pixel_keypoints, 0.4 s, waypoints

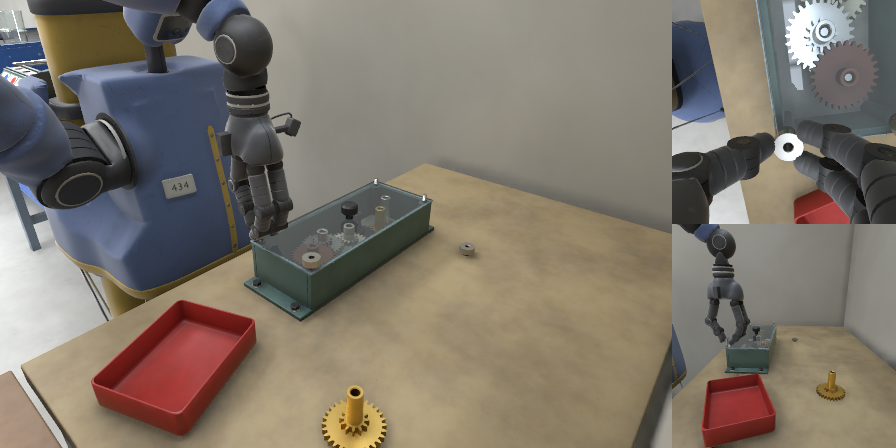R -125 -4 738, -1 88 48, 61 39 -69, 16, tips 0 -19 176, 15 20 178, -15 20 178. Base. Camera 1283, 0 -88 -48

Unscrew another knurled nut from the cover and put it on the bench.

R416375487418480482424488494t500509496i500495499m500495499 B500500500
